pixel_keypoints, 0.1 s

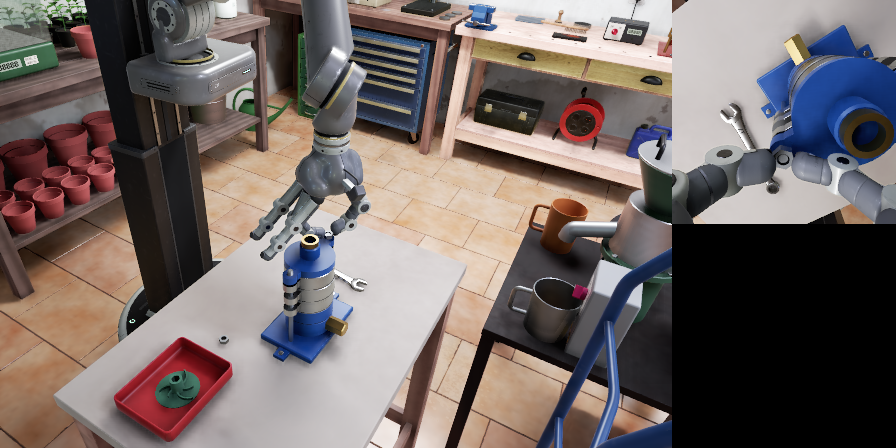R -15 17 888, -4 82 58, -90 21 -37, 11, tips 0 -18 158, 30 125 157, 0 16 160, -30 125 157. Camera 713, 5 -82 -58

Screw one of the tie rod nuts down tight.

R493429502495514496485513508t500502498i500497503m500496497r500497502
